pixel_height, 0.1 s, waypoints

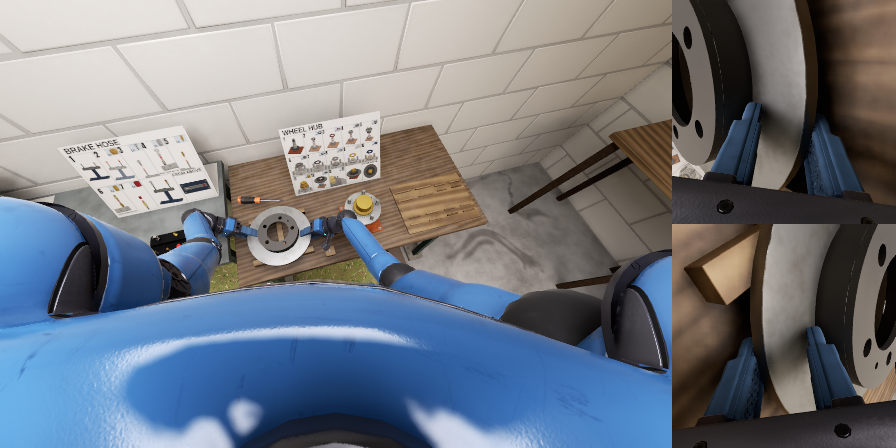R -122 893 339, -73 68 0, -68 -73 0, 36. L -354 892 339, 72 69 0, -69 72 0, 37. Base. Camera 916, 0 92 40, 100 0 0

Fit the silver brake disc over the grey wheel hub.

R305233028499501496464 L252233029499499503491 B500500499
